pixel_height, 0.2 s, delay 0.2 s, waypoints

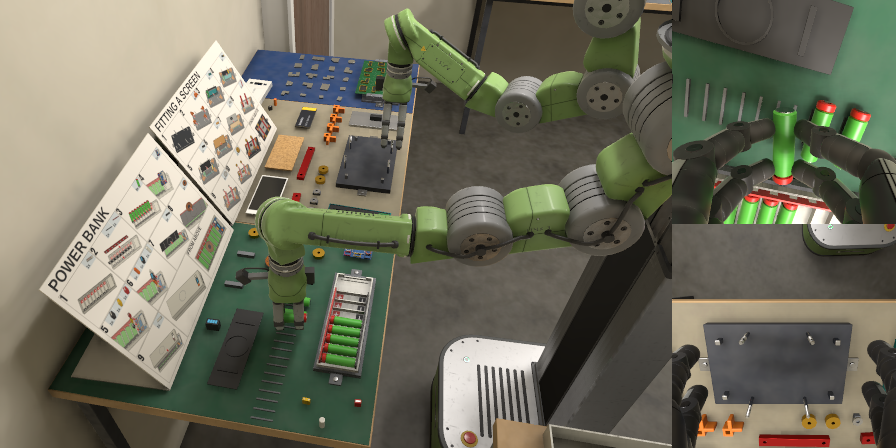R 157 761 1150, 0 100 0, -15 0 -99, 126, tips 18 -74 147, 18 74 147, -18 74 147, -18 -74 147. L -79 849 622, 0 100 0, -5 0 100, 13, tips 18 14 146, 18 -14 146, -18 -14 146, -18 14 146. Base. Camera 899, 1 69 72, 100 -1 0

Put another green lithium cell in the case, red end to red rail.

R393126138500500500500 L305308059500413499487t500492497i500512495m500513495r500488495 B500501500
